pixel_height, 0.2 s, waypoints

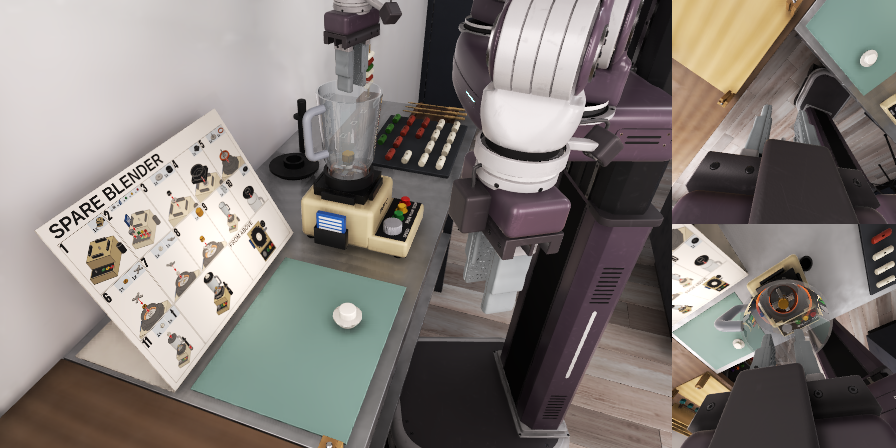R 26 305 860, 0 100 2, 63 -2 78, 28. L 144 322 347, 0 100 1, -18 -1 98, 32. Base. Camera 632, 0 58 81, 100 1 0

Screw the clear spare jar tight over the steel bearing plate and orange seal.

R357082328502453501500 L488283310 B500500500
